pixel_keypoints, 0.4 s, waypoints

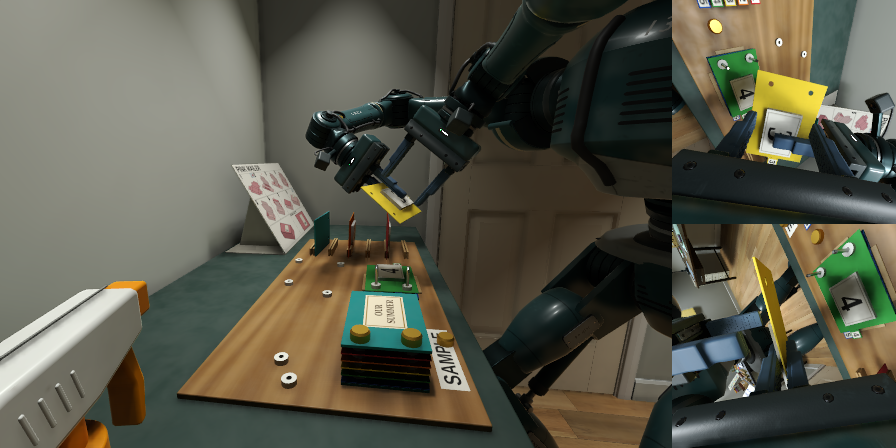R 116 -53 591, 69 68 -25, -53 71 46, 8. L 120 -69 542, -53 71 46, -69 -68 25, 67. Base. Camera 887, 0 -98 -21

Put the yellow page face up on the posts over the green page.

R516399500563451503556463497 L604374526 B500500500
